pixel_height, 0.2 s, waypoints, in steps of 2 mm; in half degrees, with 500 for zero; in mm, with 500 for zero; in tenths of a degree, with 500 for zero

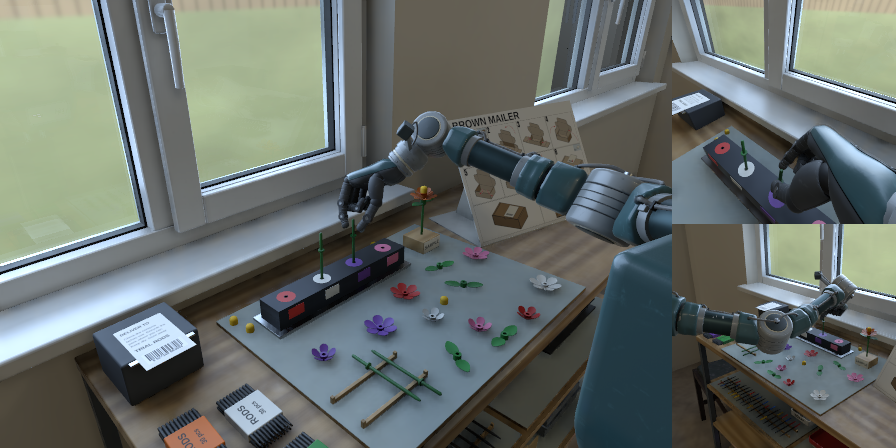R 24 390 837, -28 85 -44, -88 -4 48, 7, tips 15 32 124, 15 63 125, 7 44 73, -10 41 65, -21 39 60. Base. Camera 1329, -1 42 91, 100 3 0

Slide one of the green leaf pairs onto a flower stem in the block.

R355213477500500500501t500498500i500501500m500500500r500499500l500500500 B499499500
